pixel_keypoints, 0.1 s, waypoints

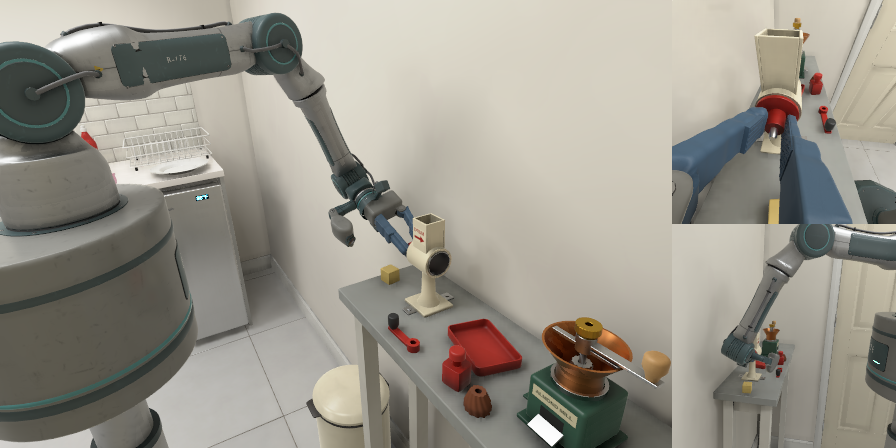R 155 52 889, 48 66 -58, -87 44 -23, 22. Camera 520, -8 -92 -39

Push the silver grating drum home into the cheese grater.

R541483496575533492568539498
